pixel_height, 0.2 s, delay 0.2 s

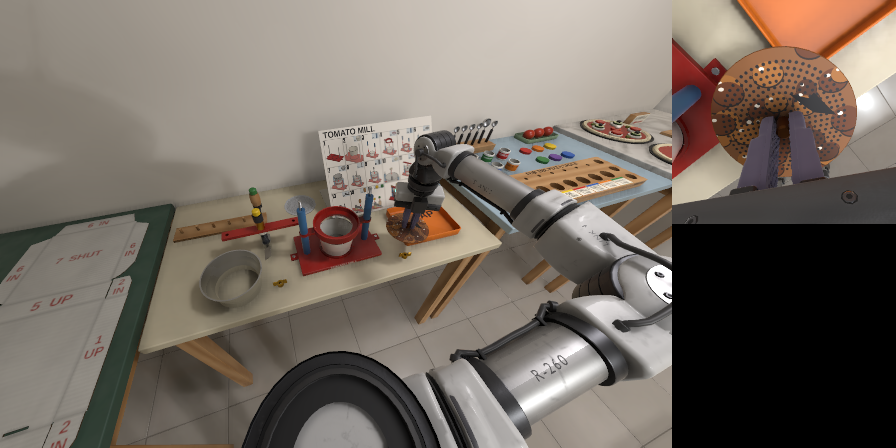R 204 450 443, -1 100 -1, 99 1 -15, 11. Camera 567, 0 71 70, 100 0 0

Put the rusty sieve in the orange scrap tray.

R420213086500515499489
